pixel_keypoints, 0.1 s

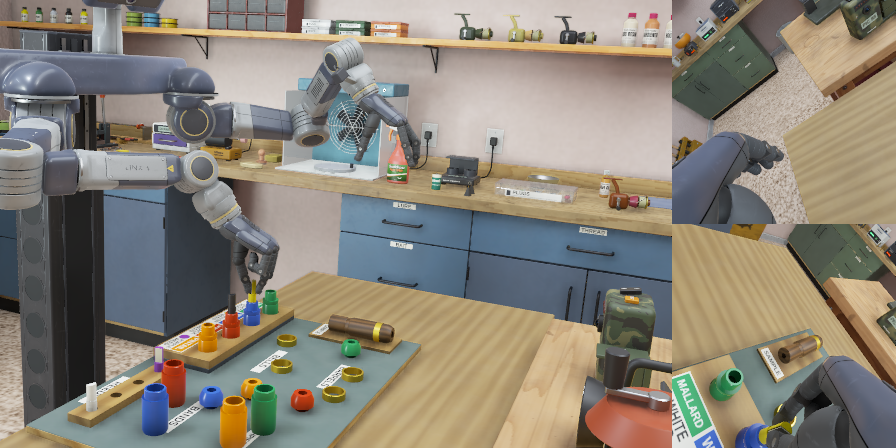R -148 114 1327, -7 98 21, 99 5 13, 0, tips 15 37 124, 16 54 126, 7 45 63, -10 43 56, -22 42 51. L 105 -140 1558, -6 97 22, -95 -13 30, 96, tips 15 12 123, 21 -106 124, 4 -106 125, -13 -107 122, -28 -104 102. Base. Camera 511, 6 -97 -22

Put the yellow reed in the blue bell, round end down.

R422501501t501512496i503486494m500500501r500500500l500500500 L552317500 B500500500
